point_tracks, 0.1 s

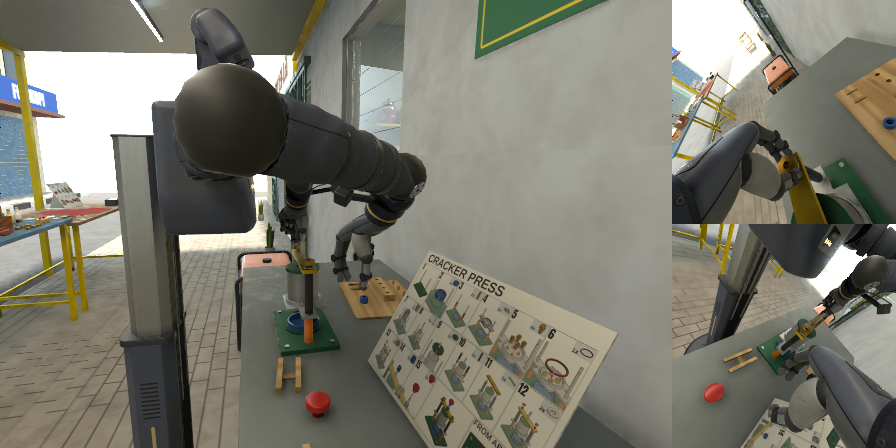R 32 103 653, -1 98 17, -56 -15 81, 43, tips 14 18 124, 24 76 126, 6 76 125, -10 40 66, -21 39 60. L -109 58 1011, -1 98 18, 28 17 -94, 20, tips 24 -30 124, 24 -66 126, 5 -65 125, -10 -43 56, -22 -42 51. Base. Camera 466, 1 -98 -17
0: (353.1, 214.7, 0.632)
1: (362.4, 282.2, 0.627)
2: (342.4, 273.0, 0.678)
3: (0.014, 0.018, 0.124)
4: (0.024, 0.076, 0.126)
5: (0.006, 0.076, 0.125)
6: (-0.010, 0.040, 0.066)
7: (-0.021, 0.039, 0.060)
10: (297.6, 202.2, 0.990)
11: (299.1, 244.5, 0.992)
12: (296.6, 241.4, 1.030)
13: (0.024, -0.030, 0.124)
14: (0.024, -0.066, 0.126)
15: (0.005, -0.065, 0.125)
16: (-0.010, -0.043, 0.056)
17: (-0.022, -0.042, 0.051)
base: (0.000, 0.000, 0.000)

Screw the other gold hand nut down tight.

0: (353.0, 214.8, 0.631)
1: (362.3, 282.4, 0.626)
2: (342.2, 273.1, 0.678)
3: (0.015, 0.018, 0.124)
5: (0.007, 0.076, 0.125)
7: (-0.021, 0.039, 0.059)
10: (297.3, 202.3, 0.989)
11: (298.2, 244.1, 0.998)
12: (296.7, 242.1, 1.022)
13: (0.020, -0.038, 0.122)
14: (0.023, -0.061, 0.125)
15: (0.006, -0.061, 0.124)
16: (-0.010, -0.043, 0.055)
17: (-0.021, -0.042, 0.051)
